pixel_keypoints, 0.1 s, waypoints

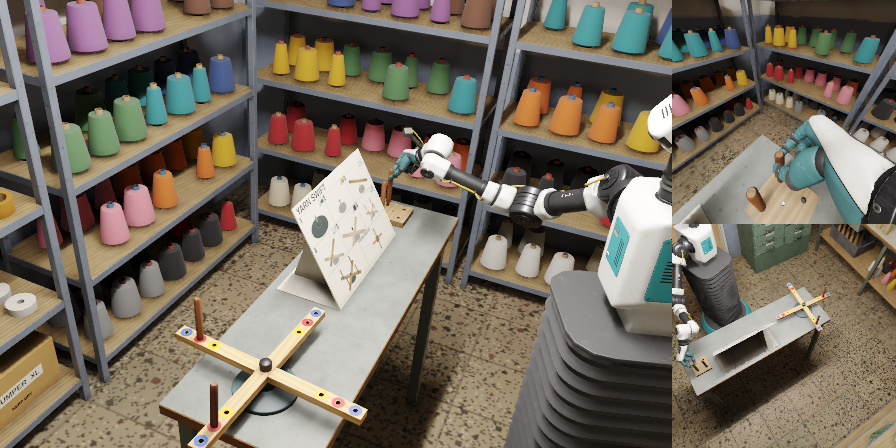R 183 -160 2014, -62 65 45, 8 -52 85, 2, tips 15 33 124, 16 57 125, 7 44 64, -10 41 58, -21 41 52. Base. Camera 1044, 6 -85 -52

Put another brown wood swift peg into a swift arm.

R581381494556421497556418493t506537481i508464478m500500499r499501499l500500500 B500500500
